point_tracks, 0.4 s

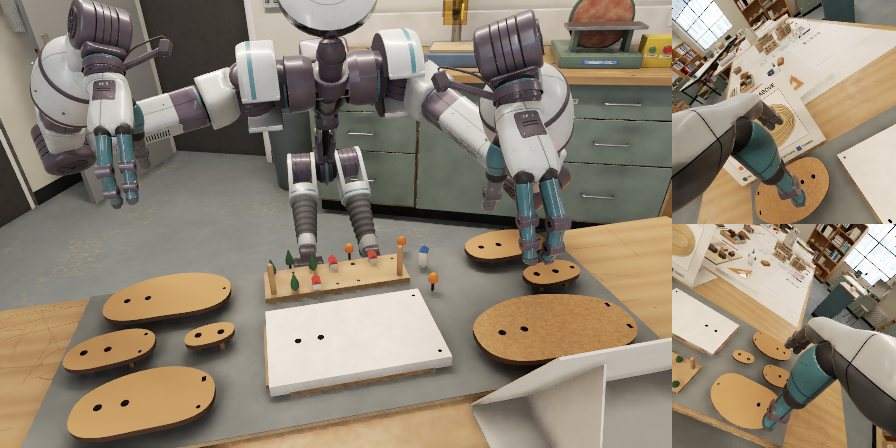R -344 -81 784, 6 86 51, 15 50 -85, 119, tips 21 -14 152, 30 130 154, 6 130 155. L 253 1 661, 6 86 51, -15 -50 85, 119, tips 21 13 152, 30 -130 154, 6 -130 154. Base. Camera 1393, -6 -86 -51
0: (112.9, 106.3, 0.723)
1: (142.7, 160.0, 0.844)
2: (124.6, 193.6, 0.725)
3: (0.021, -0.014, 0.152)
4: (0.030, 0.130, 0.154)
5: (0.006, 0.130, 0.155)
10: (523.1, 145.2, 0.599)
11: (489.1, 201.5, 0.720)
12: (535.6, 250.3, 0.601)
13: (0.021, 0.013, 0.152)
14: (0.030, -0.130, 0.154)
15: (0.006, -0.130, 0.154)
base: (0.000, 0.000, 0.000)

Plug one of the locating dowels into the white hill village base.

0: (113.1, 106.4, 0.723)
1: (142.8, 160.1, 0.844)
2: (124.6, 193.6, 0.725)
10: (523.1, 145.3, 0.599)
11: (489.1, 201.8, 0.720)
12: (535.6, 250.4, 0.601)
base: (-0.095, 0.039, 0.000)
